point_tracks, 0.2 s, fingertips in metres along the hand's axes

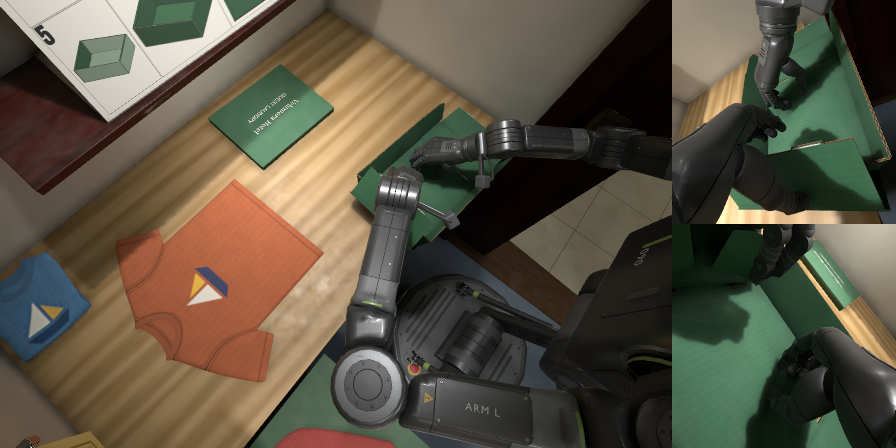R 239 -131 967, -9 35 93, -95 -32 3, 27, tips 17 29 122, 20 71 125, 4 71 125, -12 73 122, -28 75 110. L 150 -49 844, -7 38 92, -44 82 -37, 84, tips 15 3 124, 21 -96 126, 4 -96 125, -13 -97 122, -28 -99 105. Base. Camera 857, 6 -35 -93
0: (442.4, 148.2, 0.855)
1: (434.4, 175.8, 0.966)
2: (417.5, 170.3, 0.967)
3 thumb: (0.017, 0.029, 0.122)
4 index: (0.020, 0.071, 0.125)
5 middle: (0.004, 0.071, 0.125)
6 ring: (-0.012, 0.073, 0.122)
7 little: (-0.028, 0.075, 0.110)
10: (414.5, 175.3, 0.733)
11: (391.8, 219.9, 0.825)
12: (408.5, 183.7, 0.863)
13 thumb: (0.015, 0.003, 0.124)
14 index: (0.021, -0.096, 0.126)
15 middle: (0.004, -0.096, 0.125)
16 ring: (-0.013, -0.097, 0.122)
17 little: (-0.028, -0.099, 0.105)
base: (0.000, 0.000, 0.000)

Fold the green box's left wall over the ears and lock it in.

0: (441.2, 152.1, 0.869)
1: (436.3, 179.4, 0.979)
2: (416.6, 173.3, 0.982)
3 thumb: (0.015, 0.022, 0.124)
4 index: (0.021, 0.071, 0.125)
5 middle: (0.004, 0.072, 0.125)
6 ring: (-0.012, 0.074, 0.122)
7 little: (-0.027, 0.076, 0.109)
10: (414.9, 175.4, 0.734)
11: (392.2, 220.0, 0.825)
12: (408.9, 184.0, 0.864)
13 thumb: (0.015, 0.002, 0.124)
16 ring: (-0.013, -0.096, 0.122)
17 little: (-0.028, -0.097, 0.106)
